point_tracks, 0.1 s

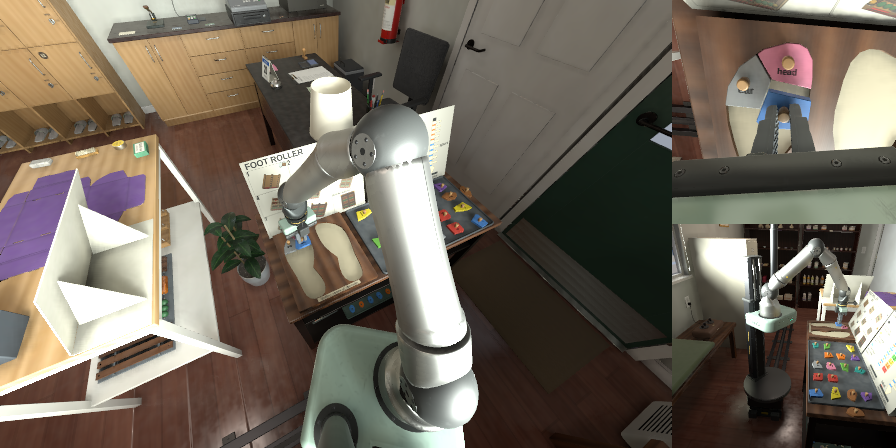R -122 51 789, -1 58 81, 83 -45 34, 11. Base. Head 10 54. Camera 734, 0 -59 -81
0: (296.0, 216.8, 0.691)
1: (296.5, 239.5, 0.783)
2: (304.3, 235.3, 0.794)
base: (0.000, 0.000, 0.000)
head: (0.169, 0.943)

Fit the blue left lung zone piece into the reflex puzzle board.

0: (297.0, 219.1, 0.701)
1: (298.7, 240.5, 0.796)
2: (303.7, 237.8, 0.802)
